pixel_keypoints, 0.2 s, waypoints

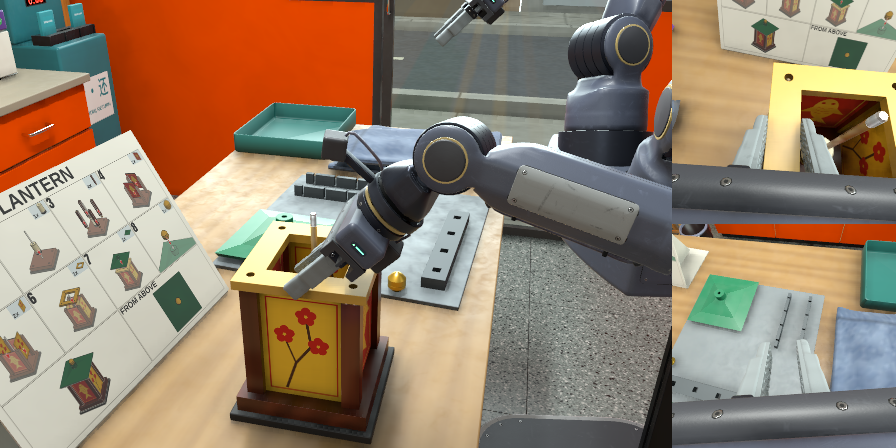R 204 -358 1234, -70 63 33, 2 -45 89, 24. L -38 59 721, -68 56 47, 23 -44 87, 31. Base. Camera 582, -1 -89 -45

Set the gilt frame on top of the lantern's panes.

R653151500606223500603217500 L541491501471568494461595508 B500500500
